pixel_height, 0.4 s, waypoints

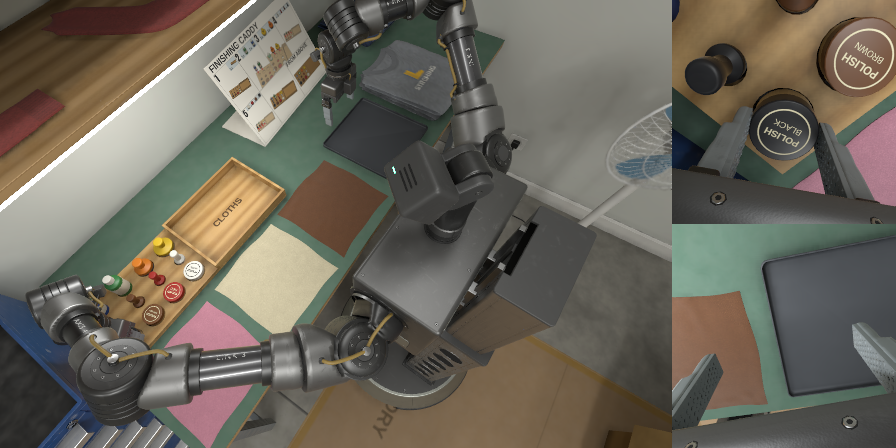R -18 768 773, 0 100 0, 51 0 86, 110. L -566 913 152, 0 100 0, 100 0 -4, 53. Base. Camera 958, -4 89 45, 100 4 0

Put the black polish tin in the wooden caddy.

R339107190500500500500 L129337035500500500494 B500500500
